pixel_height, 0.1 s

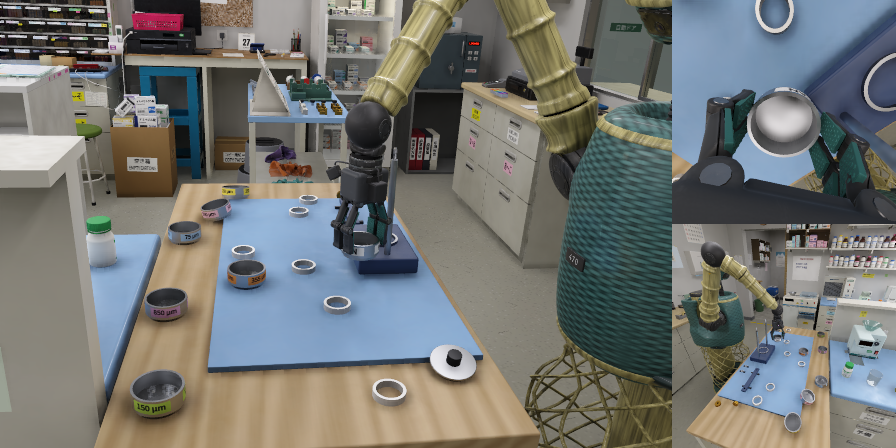R 68 467 1090, -1 100 0, 78 1 63, 75. Base. Camera 581, 2 37 93, 100 -4 0

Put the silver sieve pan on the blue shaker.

R347233117500482500492 B500500500
